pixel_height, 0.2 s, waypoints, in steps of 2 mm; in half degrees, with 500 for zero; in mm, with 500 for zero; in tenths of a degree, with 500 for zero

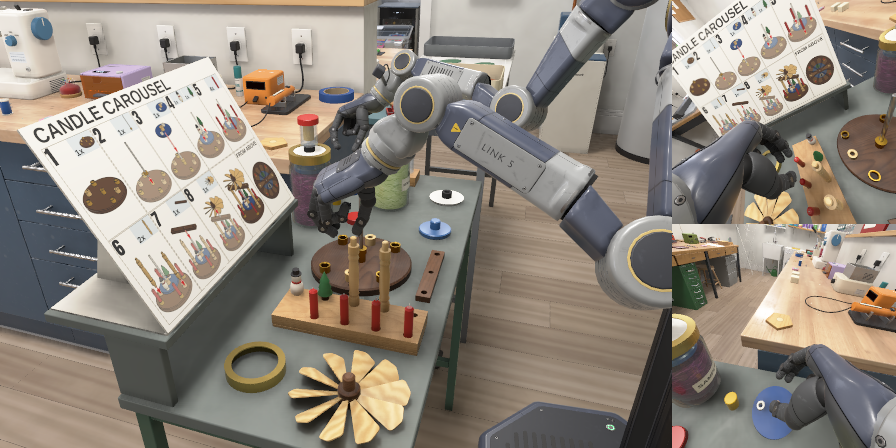R 14 464 1281, -23 89 -39, -87 -1 49, 33, tips 15 22 124, 24 68 126, 6 72 125, -9 39 64, -21 40 58. L 5 387 716, 3 99 13, 98 0 -20, 19, tips 15 -30 124, 24 -64 125, 6 -64 125, -10 -40 66, -22 -39 59. Base. Camera 1380, -1 47 88, 100 2 0

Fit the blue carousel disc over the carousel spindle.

R345159437500516500507t500498500i499506500m500503500r500501501l500500501 L344225497500500500501t500500500i500500500m500500500r500500500l500500500 B500500500
